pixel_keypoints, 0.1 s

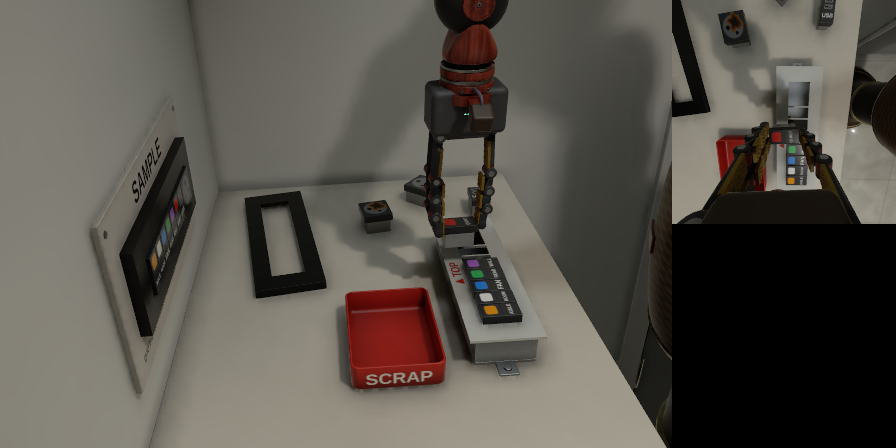R 163 -13 859, 4 87 49, 100 -8 5, 46. Camera 544, -5 -87 -50

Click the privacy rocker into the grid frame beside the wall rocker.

R645365504620491506659488502
